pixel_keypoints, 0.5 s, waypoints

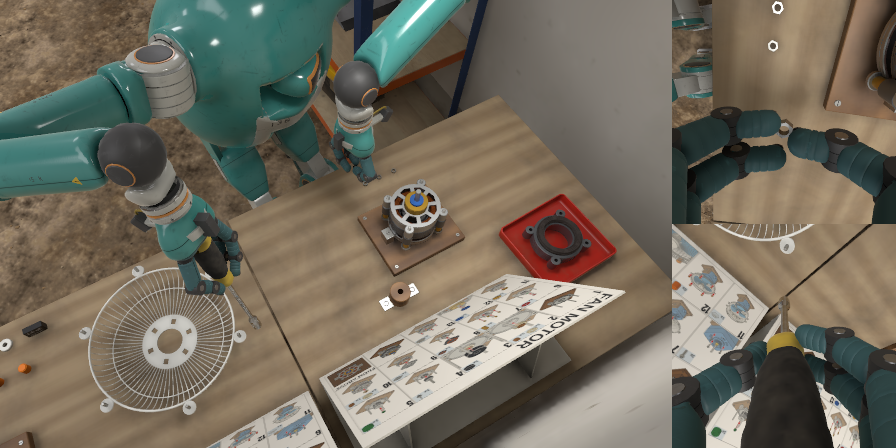R -166 77 722, 27 66 70, 26 -75 60, 15, tips 0 -17 145, 12 15 146, -12 16 146. L 35 -107 985, 1 48 88, 57 72 -40, 2, tips 0 11 129, 12 -10 131, -12 -6 129. Base. Camera 930, -3 -47 -88

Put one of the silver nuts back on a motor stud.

R347496500383586506389569493t500519491i500484493m500485494 L542369417543433428534428424t500497498i500504498m500500500 B500500500
